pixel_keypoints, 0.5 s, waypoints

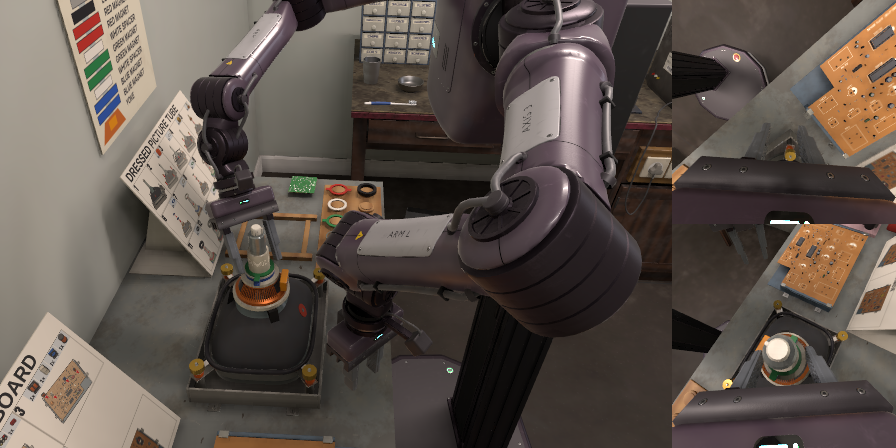R -137 63 915, 26 95 16, -86 31 -41, 60. L 41 229 805, -2 79 62, -74 41 -54, 38. Base. Camera 834, 2 -79 -61

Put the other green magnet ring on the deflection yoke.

R395432525434518524394538525 L529642500 B500500500
